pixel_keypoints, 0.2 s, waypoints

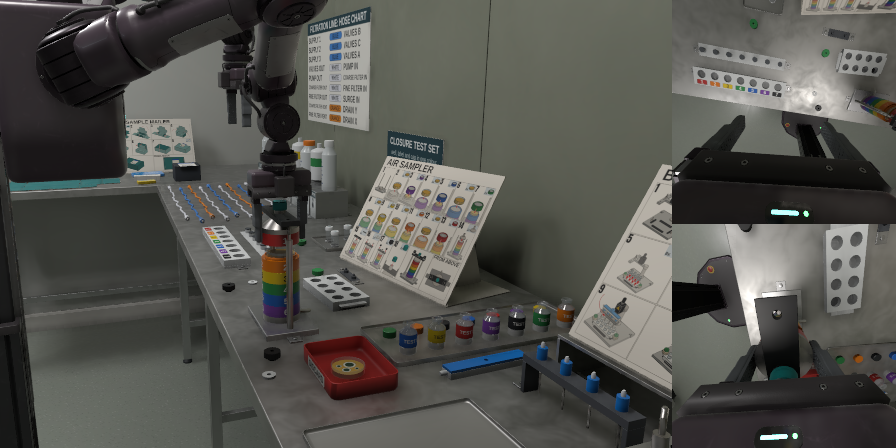R -105 18 1129, 0 97 23, 94 -8 34, 71. L -233 -249 1442, -1 97 23, 43 21 -88, 110. Base. Camera 454, 1 -97 -23

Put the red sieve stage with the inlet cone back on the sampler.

R443423501423519503465514500 L401268500 B500500500
